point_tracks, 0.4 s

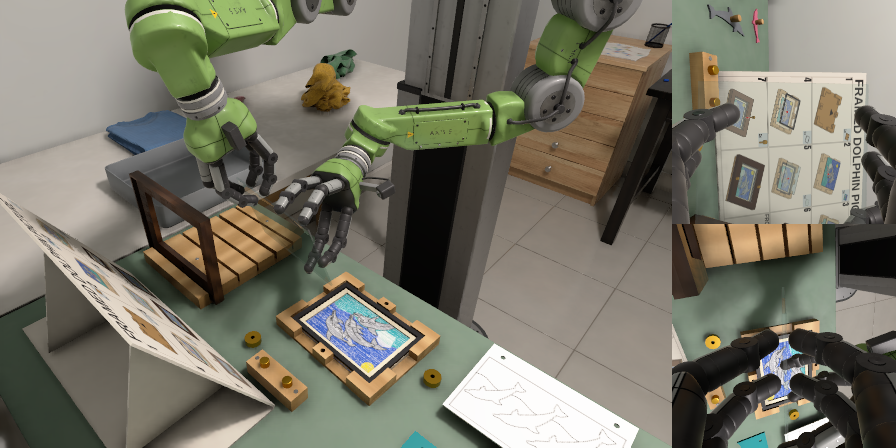R -128 -53 714, 24 65 72, 72 -62 32, 6, tips 18 -11 146, 18 11 146, -18 11 146, -18 -10 146. L -43 23 704, -42 74 -52, -24 -65 -72, 82, tips 19 58 149, 18 -39 148, -18 -71 146, -18 69 146. Base. Camera 610, 0 -82 -58
0: (215.5, 123.7, 0.628)
1: (242.7, 193.0, 0.710)
2: (256.1, 182.6, 0.719)
3: (0.018, -0.011, 0.146)
4: (0.018, 0.011, 0.146)
5: (-0.018, 0.011, 0.146)
6: (-0.018, -0.010, 0.146)
10: (339.6, 182.2, 0.767)
11: (295.6, 216.2, 0.667)
12: (315.4, 259.3, 0.741)
13: (0.019, 0.058, 0.149)
14: (0.018, -0.039, 0.148)
15: (-0.018, -0.071, 0.146)
16: (-0.018, 0.069, 0.146)
base: (0.000, 0.000, 0.000)

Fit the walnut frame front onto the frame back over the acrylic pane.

0: (214.7, 122.4, 0.628)
1: (240.1, 193.1, 0.710)
2: (257.1, 180.0, 0.720)
3: (0.018, -0.014, 0.146)
4: (0.018, 0.015, 0.146)
5: (-0.018, 0.014, 0.147)
6: (-0.018, -0.014, 0.146)
10: (339.9, 182.8, 0.768)
11: (296.3, 217.7, 0.669)
12: (315.3, 259.1, 0.740)
13: (0.019, 0.055, 0.150)
15: (-0.018, -0.047, 0.151)
16: (-0.018, 0.048, 0.150)
